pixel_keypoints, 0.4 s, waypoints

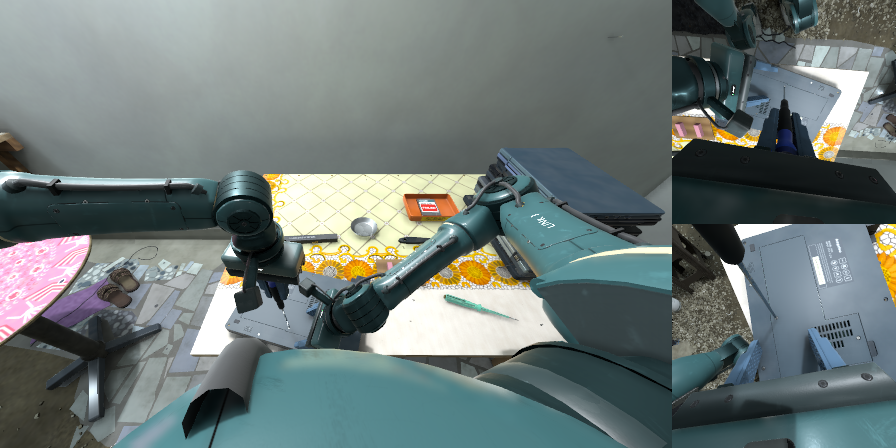R -67 237 519, -55 47 69, 25 -69 68, 66. L -108 123 418, 0 71 71, -99 -11 11, 17. Base. Head -20 45. Camera 573, 0 -71 -71

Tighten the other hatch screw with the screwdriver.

R499639504463686502477625509 L424538497434604481443593515 B500500500
